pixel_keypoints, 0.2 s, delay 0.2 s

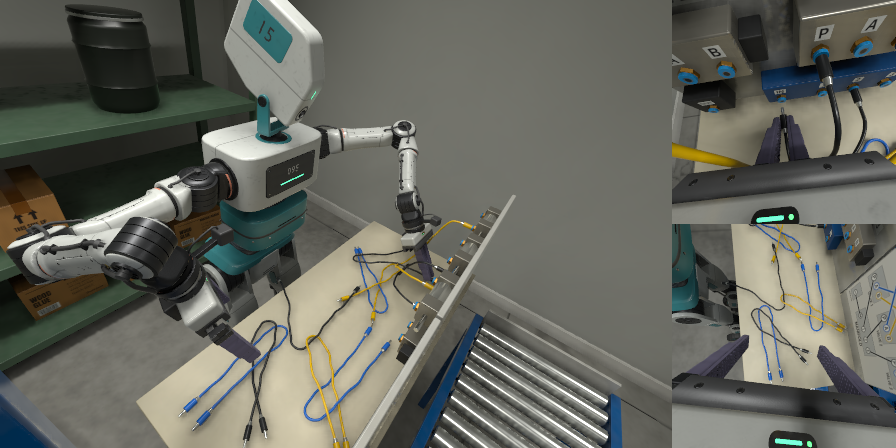R -187 189 574, 19 62 76, 60 54 -59, 128. L 308 170 1022, 33 91 24, -61 40 -68, 12. Base. Camera 764, 14 -80 -59

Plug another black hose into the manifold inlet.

R366607500 L582526498591577502593573494 B500500500
